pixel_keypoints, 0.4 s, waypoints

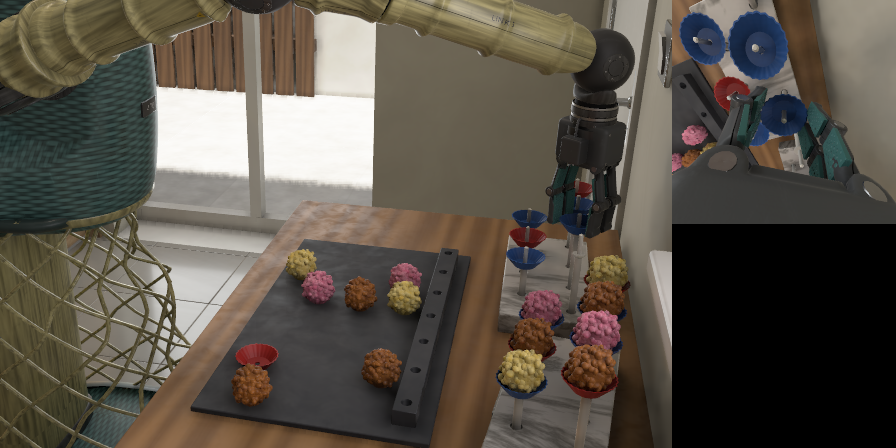R 361 -12 1218, 0 91 41, 65 31 -69, 53. Base. Camera 627, 0 -92 -40

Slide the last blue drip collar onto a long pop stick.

R751375502721479501760501503
